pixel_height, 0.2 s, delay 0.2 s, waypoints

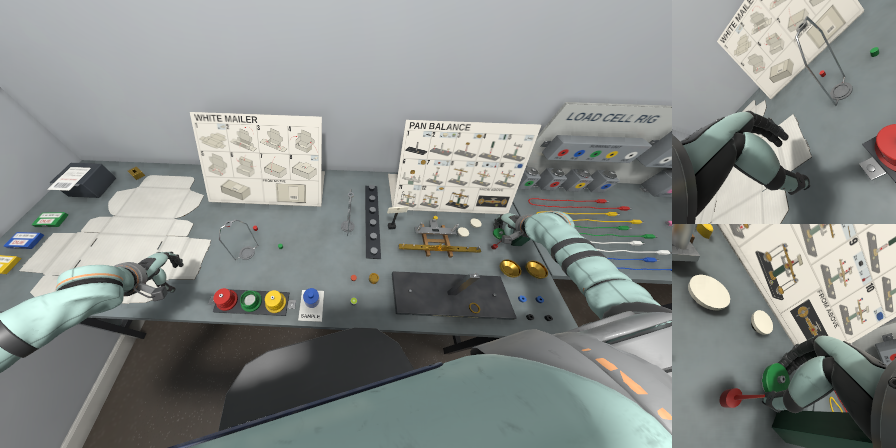R 566 641 420, 19 98 -1, 3 0 100, 36, tips 12 15 104, 17 64 105, 3 63 105. L -402 554 226, 0 100 0, 15 0 -99, 53, tips 12 -6 105, 18 -72 105, 3 -72 105. Base. Head -14 52. Camera 657, 1 82 58, 100 -1 0

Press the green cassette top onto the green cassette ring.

R506225060500500500485t502521495i500485497m500492498 L174275103500500499501t500500500i501500501m500500500 B500500500 E501500
